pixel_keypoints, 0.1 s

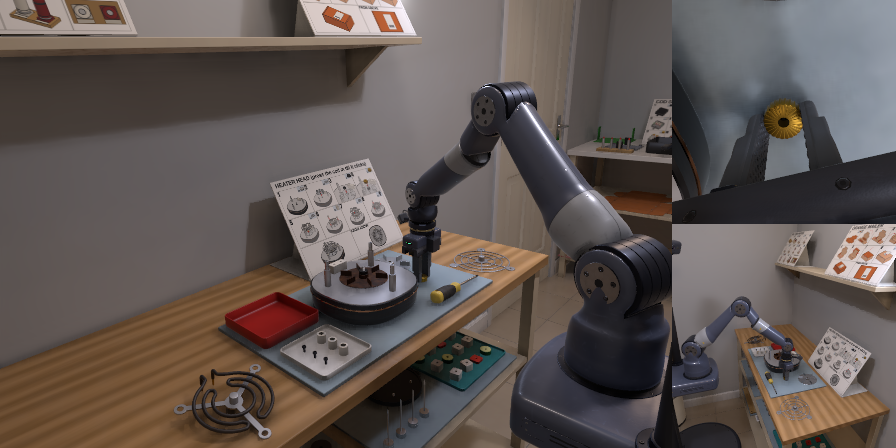R 228 135 1275, 5 95 32, 70 -26 66, 29. Base. Camera 571, -5 -95 -31

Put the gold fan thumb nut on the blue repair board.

R584512501582578508586574493 B500500500
